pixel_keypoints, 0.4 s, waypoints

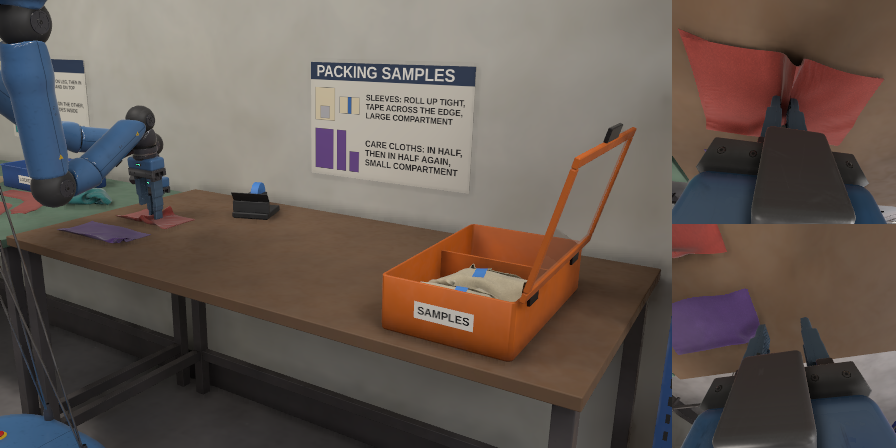R -507 -63 1856, 4 95 32, 83 15 -54, 46. L -569 -30 2137, 0 96 27, 84 15 -53, 12. Base. Camera 560, 0 -96 -27

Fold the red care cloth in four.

R310400501306461502325467499 L318429500323486501318484499 B500499500
